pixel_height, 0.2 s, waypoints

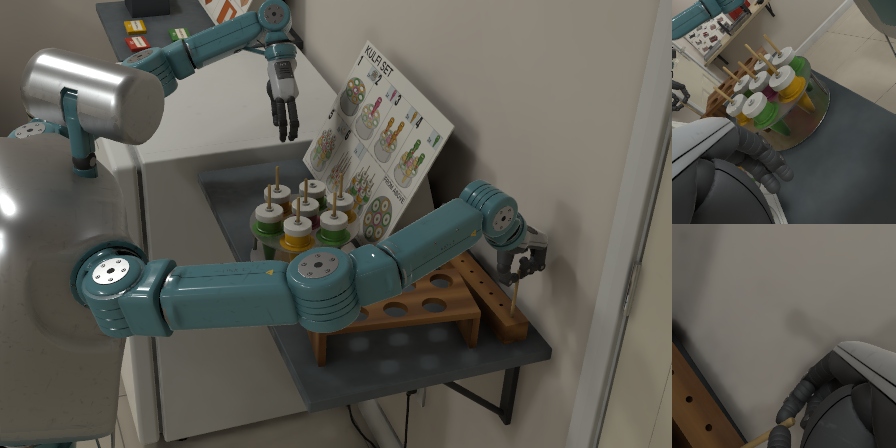R 332 942 1335, 5 100 4, 80 -6 59, 0, tips 17 36 106, 19 54 108, 7 44 69. L -83 922 1831, 0 100 0, -31 0 95, 54, tips 15 -12 124, 22 -81 125, 4 -81 125. Base. Camera 1055, 2 53 85, 100 -3 0

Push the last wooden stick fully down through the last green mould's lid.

R520272131500500500501t500502499i500498499m500500500 L280127133500500500501t500500500i500500500m500500500 B500500500
